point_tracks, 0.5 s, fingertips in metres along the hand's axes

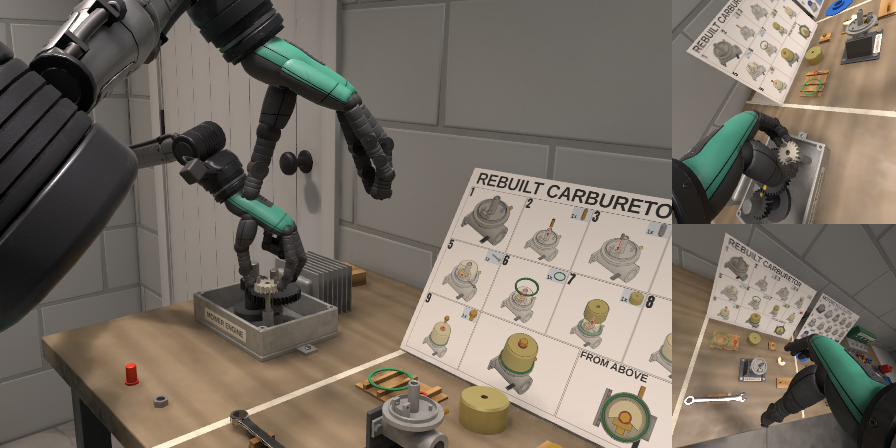R -20 -36 596, -1 97 24, 97 -5 23, 96, tips 15 -12 123, 21 106 124, 4 106 125, -13 107 122, -28 104 102. L -101 82 942, -3 98 21, -100 -5 5, 31, tips 15 -23 125, 24 -69 125, 6 -69 124, -10 -43 56, -22 -42 51. Base. Camera 419, 1 -97 -24
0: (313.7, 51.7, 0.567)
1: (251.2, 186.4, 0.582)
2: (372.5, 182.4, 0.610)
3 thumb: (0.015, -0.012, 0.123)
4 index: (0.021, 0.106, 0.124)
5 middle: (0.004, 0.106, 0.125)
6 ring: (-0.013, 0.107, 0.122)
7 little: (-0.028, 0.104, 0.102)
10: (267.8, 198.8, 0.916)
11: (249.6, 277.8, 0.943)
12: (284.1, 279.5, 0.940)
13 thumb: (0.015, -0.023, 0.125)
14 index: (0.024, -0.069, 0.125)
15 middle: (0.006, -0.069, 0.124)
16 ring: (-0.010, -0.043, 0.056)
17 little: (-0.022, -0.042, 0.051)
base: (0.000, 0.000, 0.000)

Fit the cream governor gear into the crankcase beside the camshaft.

10: (268.5, 206.3, 0.919)
11: (255.1, 285.1, 0.946)
12: (279.5, 286.4, 0.944)
13 thumb: (0.017, -0.041, 0.120)
14 index: (0.023, -0.059, 0.123)
15 middle: (0.006, -0.063, 0.122)
16 ring: (-0.010, -0.043, 0.055)
17 little: (-0.021, -0.042, 0.051)
